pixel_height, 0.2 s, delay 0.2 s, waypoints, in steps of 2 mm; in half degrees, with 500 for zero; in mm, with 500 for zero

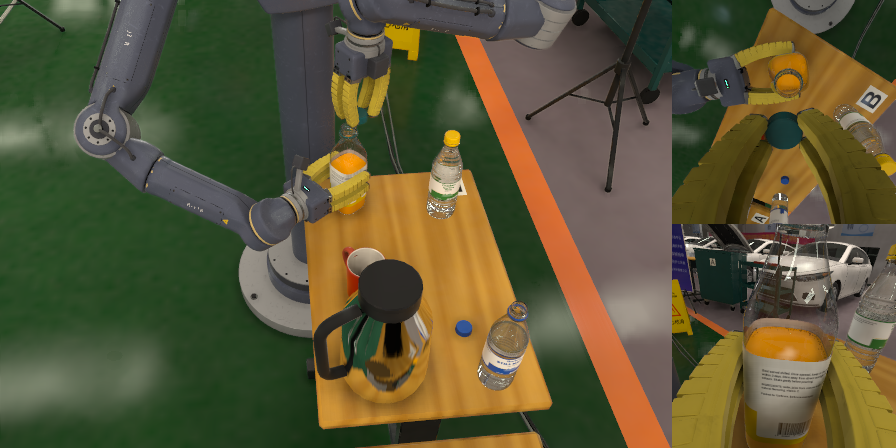R 26 879 964, 73 3 69, 69 0 -73, 63. L 35 703 927, -6 100 1, 77 4 64, 27. Camera 1731, -1 74 68, 100 1 0

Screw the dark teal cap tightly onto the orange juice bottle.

R351169426499500500491 L349099520500451494498
